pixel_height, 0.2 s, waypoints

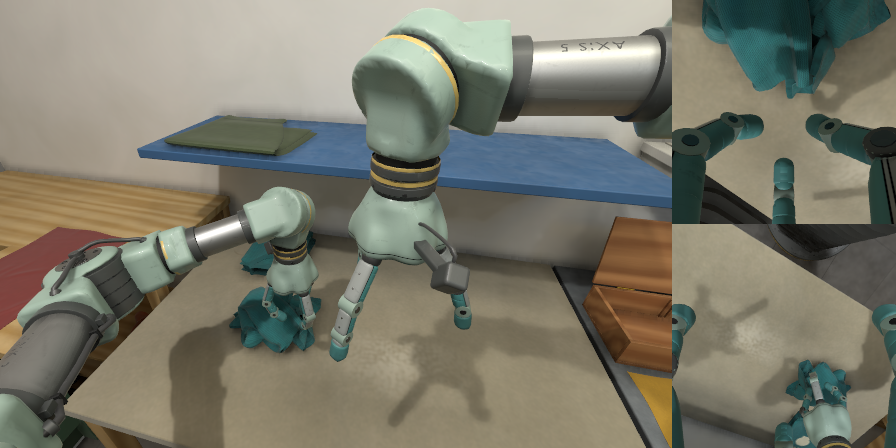R 60 272 261, 0 100 0, -97 0 25, 142, tips 0 -82 147, 71 41 147, -71 41 147. L -81 492 448, 0 100 0, 41 0 91, 39, tips 0 28 147, 23 -14 147, -24 -14 147. Base. Head 14 32. Camera 618, 0 53 85, 100 0 0

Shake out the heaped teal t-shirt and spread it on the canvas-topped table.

R388303346500500500500 L302322094500499500501t500500500i500500500m500500500 B500500500
